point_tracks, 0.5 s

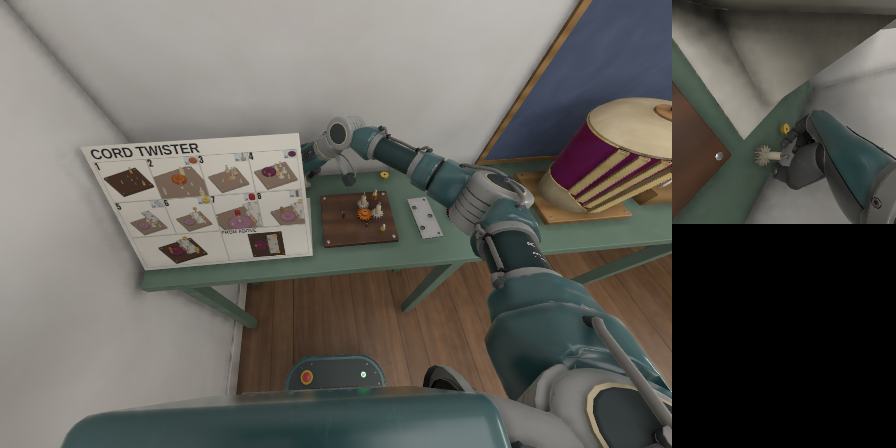R -95 -139 717, -12 14 98, -96 25 -16, 14, tips 15 27 124, 15 67 125, 6 44 74, -10 40 66, -21 39 59. Base. Camera 1361, 0 -53 -85
0: (302.4, 160.2, 0.599)
1: (308.3, 174.9, 0.720)
2: (297.1, 177.4, 0.715)
3: (0.015, 0.027, 0.124)
4: (0.015, 0.067, 0.125)
5: (0.006, 0.044, 0.074)
6: (-0.010, 0.040, 0.066)
7: (-0.021, 0.039, 0.059)
base: (0.000, 0.000, 0.000)

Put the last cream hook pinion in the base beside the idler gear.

0: (302.9, 163.7, 0.609)
1: (307.9, 177.7, 0.729)
2: (298.3, 179.8, 0.725)
3: (0.015, 0.031, 0.125)
4: (0.015, 0.062, 0.125)
6: (-0.010, 0.041, 0.065)
7: (-0.021, 0.040, 0.060)
